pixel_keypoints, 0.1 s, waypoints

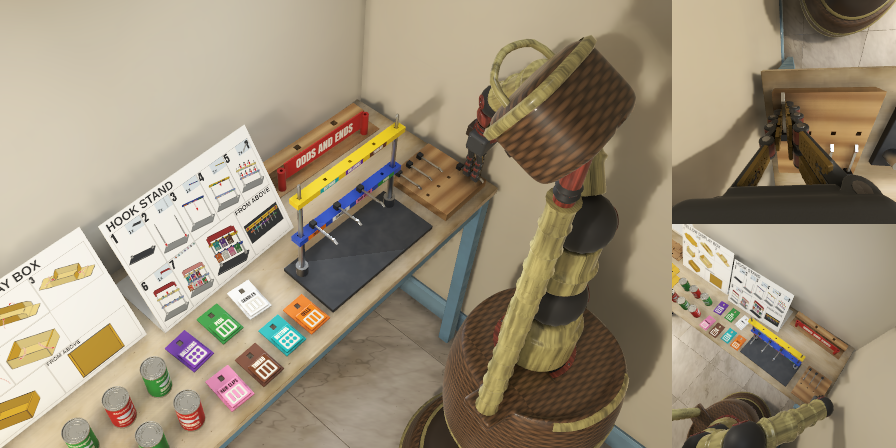R 363 -139 1965, -5 53 85, -68 60 -42, 5. Base. Camera 1481, 1 -63 -78

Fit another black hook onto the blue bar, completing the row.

R647363484639404484636410486 B500500500
